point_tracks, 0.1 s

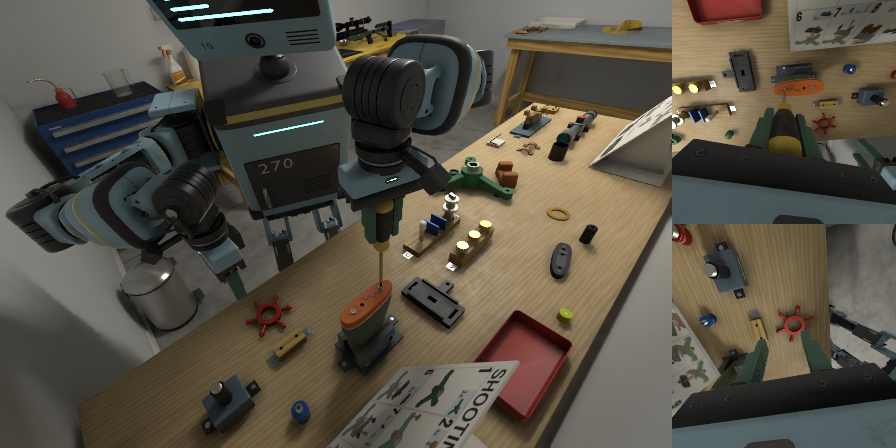R -194 113 571, 9 75 65, -66 -44 61, 46. L 71 10 473, 9 76 65, -92 31 -24, 29. Base. Camera 619, -9 -76 -65
0: (208.8, 237.1, 0.493)
1: (240.3, 293.3, 0.551)
2: (224.2, 273.5, 0.591)
10: (381.6, 161.3, 0.395)
11: (366.6, 234.6, 0.467)
12: (394.2, 224.6, 0.479)
base: (0.000, 0.000, 0.000)

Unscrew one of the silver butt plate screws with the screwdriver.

0: (208.9, 237.1, 0.493)
1: (240.4, 293.4, 0.551)
2: (224.3, 273.5, 0.591)
10: (382.6, 164.6, 0.398)
11: (375.1, 232.6, 0.476)
12: (387.8, 230.9, 0.476)
